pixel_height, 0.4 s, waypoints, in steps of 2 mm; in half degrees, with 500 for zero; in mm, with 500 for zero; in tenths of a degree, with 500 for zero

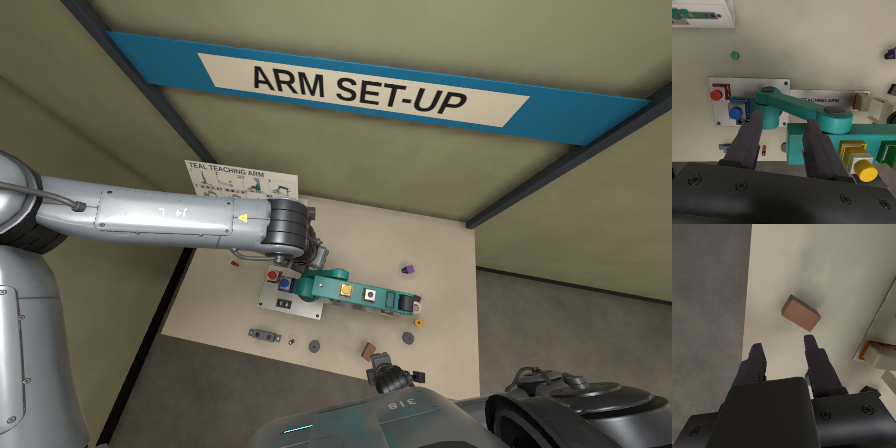R 133 830 -162, 0 100 0, -19 0 98, 45. L -65 608 132, 6 100 6, 94 -3 -33, 45. Base. Camera 1704, 0 93 36, 100 0 0

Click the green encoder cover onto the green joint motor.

R377365437500500500500 L298252487512521493500 B500500500
